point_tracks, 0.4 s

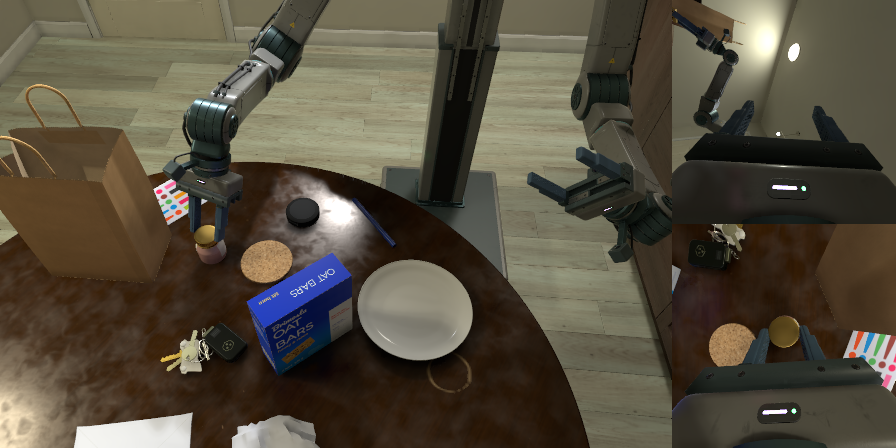R -239 10 966, -15 87 47, -90 -32 30, 44. L 342 -85 797, -88 -37 -31, 43 -30 -85, 85. Camera 820, -3 -63 -78
0: (209.1, 169.4, 0.910)
1: (220.7, 234.2, 0.957)
2: (192.4, 223.1, 0.976)
10: (613.0, 197.9, 0.834)
11: (586.1, 153.7, 0.752)
12: (531.8, 180.7, 0.842)

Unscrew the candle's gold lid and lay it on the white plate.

0: (208.7, 169.5, 0.910)
1: (218.8, 233.7, 0.958)
2: (193.7, 223.8, 0.975)
10: (613.1, 197.8, 0.834)
11: (586.1, 153.6, 0.752)
12: (531.8, 180.6, 0.842)
